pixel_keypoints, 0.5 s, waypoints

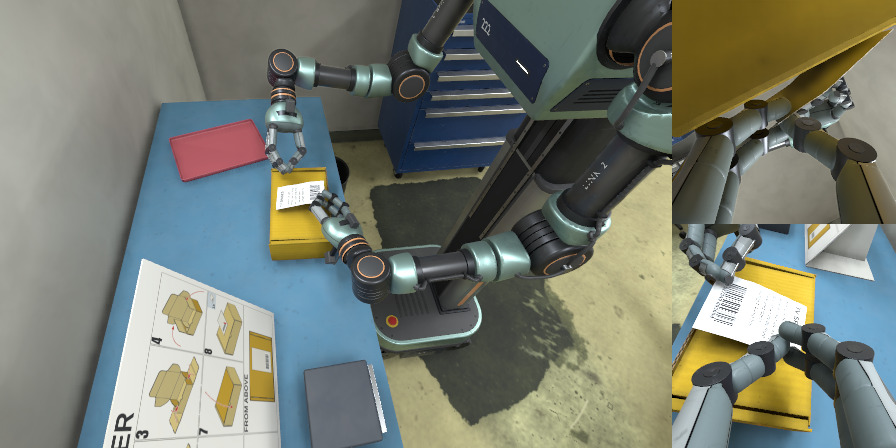R -115 -134 755, 6 100 -6, -93 3 -38, 0, tips 0 -4 145, 12 4 146, -12 6 146. L -29 -56 726, -39 -65 65, -81 -11 -58, 0, tips 0 5 145, 12 -3 146, -12 -2 146. Base. Camera 662, 6 -59 -81

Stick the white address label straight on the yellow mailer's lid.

R448353491t500502499i500497499m500499500 L507516500482460499489462500t500495497i500504498m500506497 B500500500
